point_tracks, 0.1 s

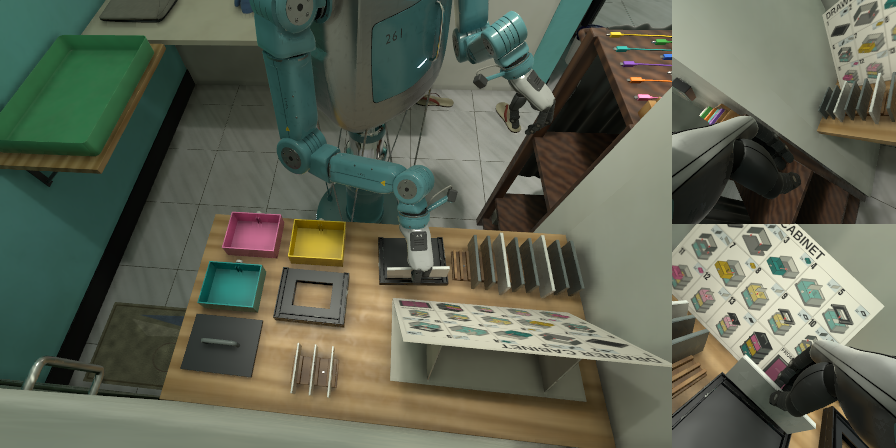R 194 105 820, 11 48 87, 0 87 -49, 2, tips 16 38 124, 21 55 125, 4 55 126. L 452 -236 841, 16 49 86, -80 -45 41, 16, tips 15 -31 124, 21 -62 125, 4 -62 125. Base. Camera 878, -6 -48 -88
0: (422.9, 245.7, 0.716)
1: (416.8, 263.2, 0.825)
2: (417.9, 271.9, 0.814)
3: (0.016, 0.038, 0.124)
4: (0.021, 0.055, 0.125)
5: (0.004, 0.055, 0.126)
10: (539.5, 83.9, 0.738)
11: (514.9, 122.8, 0.848)
12: (530.2, 127.8, 0.834)
13: (0.015, -0.031, 0.124)
14: (0.021, -0.062, 0.125)
15: (0.004, -0.062, 0.125)
base: (0.000, 0.000, 0.000)

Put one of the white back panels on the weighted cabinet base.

0: (421.5, 247.9, 0.725)
1: (415.8, 265.6, 0.834)
2: (416.5, 273.4, 0.824)
3: (0.017, 0.053, 0.119)
4: (0.020, 0.045, 0.121)
5: (0.005, 0.049, 0.123)
10: (539.6, 83.8, 0.738)
11: (515.0, 122.7, 0.848)
12: (530.3, 127.8, 0.833)
15: (0.004, -0.063, 0.125)
